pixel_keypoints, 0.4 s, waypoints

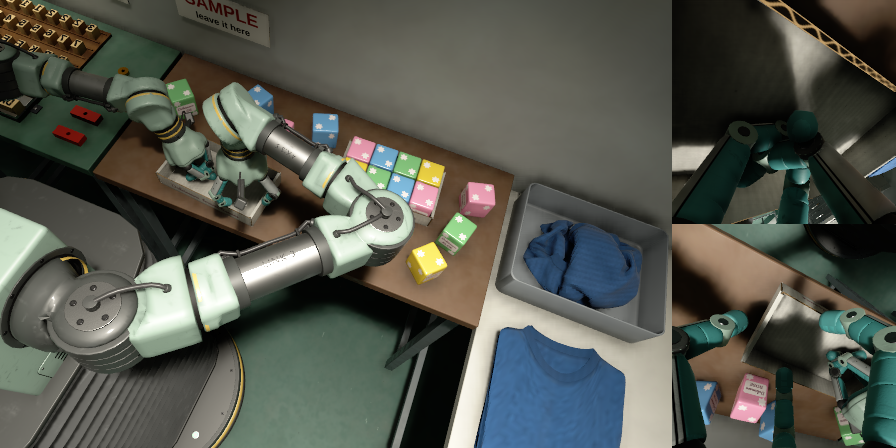R -180 -66 898, -10 43 90, -90 -42 11, 68, tips 0 -43 144, 36 21 144, -36 21 145. L -290 -103 1038, 30 57 77, 80 -59 12, 36, tips 0 -34 100, -16 9 122, 15 21 104. Base. Camera 907, 9 -44 -90

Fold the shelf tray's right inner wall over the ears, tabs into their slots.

R405400501432465500390436501t500500500i499500500m500500500 L343362460380412465365426466t500525531i520489407m484484421 B500500500
